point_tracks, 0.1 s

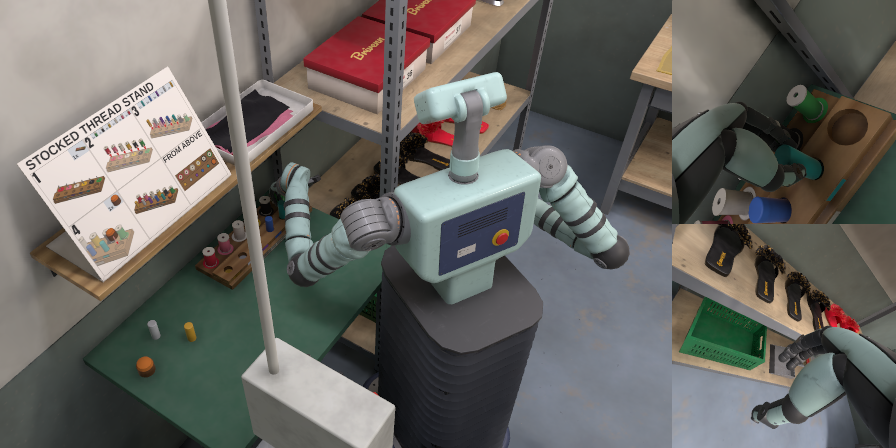R 486 9 2147, 2 71 71, -44 -63 64, 55, tips 13 5 105, 18 73 105, 3 73 106. L -167 -61 2130, 3 71 71, 69 50 -53, 17, tips 13 -24 104, 18 -53 105, 3 -54 105. Base. Camera 1544, -2 -71 -71
0: (495.9, 197.7, 2.063)
1: (497.5, 233.5, 2.123)
2: (483.3, 218.3, 2.172)
3: (0.013, 0.005, 0.105)
4: (0.018, 0.073, 0.105)
5: (0.003, 0.073, 0.106)
10: (277.8, 174.1, 2.045)
11: (285.1, 206.2, 2.120)
12: (277.4, 200.5, 2.139)
13: (0.013, -0.024, 0.104)
14: (0.018, -0.053, 0.105)
15: (0.003, -0.054, 0.105)
base: (0.000, 0.000, 0.000)

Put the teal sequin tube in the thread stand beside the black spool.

0: (495.9, 197.8, 2.062)
1: (497.6, 233.5, 2.123)
2: (483.4, 218.3, 2.172)
4: (0.018, 0.074, 0.105)
5: (0.003, 0.074, 0.106)
10: (278.2, 176.1, 2.050)
11: (284.0, 206.9, 2.129)
12: (279.3, 203.4, 2.141)
13: (0.013, -0.034, 0.102)
14: (0.018, -0.046, 0.103)
15: (0.004, -0.050, 0.104)
